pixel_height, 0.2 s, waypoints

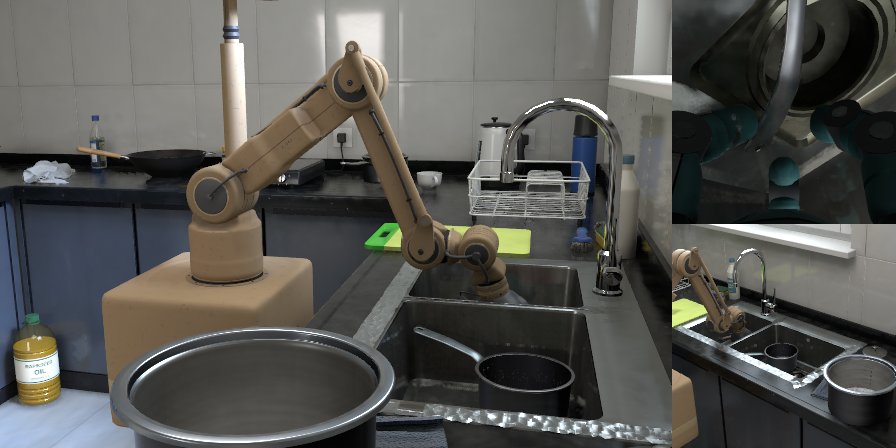R 339 534 1337, 34 94 4, 93 -34 11, 39, tips 0 -30 120, 26 15 119, -26 15 120. Camera 569, 0 21 98, 100 2 0

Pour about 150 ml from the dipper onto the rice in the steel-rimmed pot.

R512347035500500500499t500500500i500500500m500500500
